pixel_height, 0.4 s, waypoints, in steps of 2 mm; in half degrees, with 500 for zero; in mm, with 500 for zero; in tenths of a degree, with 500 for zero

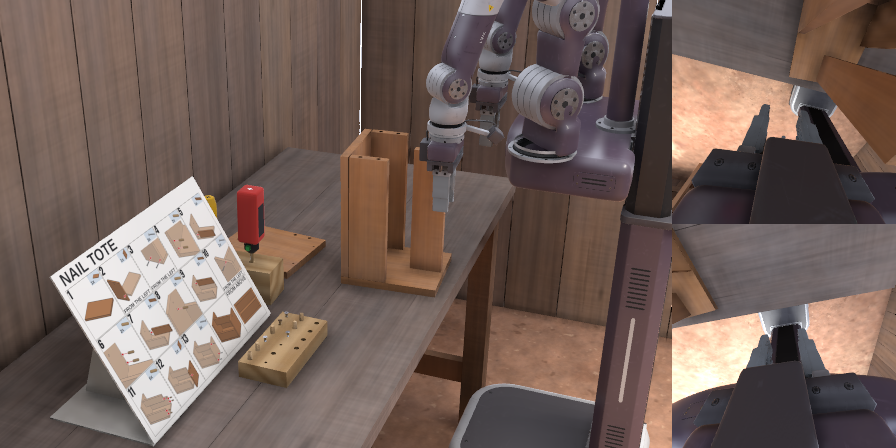R 338 688 1938, -1 100 0, 36 0 93, 39. L 201 687 1585, 1 100 0, 31 0 95, 40. Base. Camera 1663, 0 42 91, 100 0 0

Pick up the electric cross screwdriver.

R489136487 L444198489501499501500 B507521500
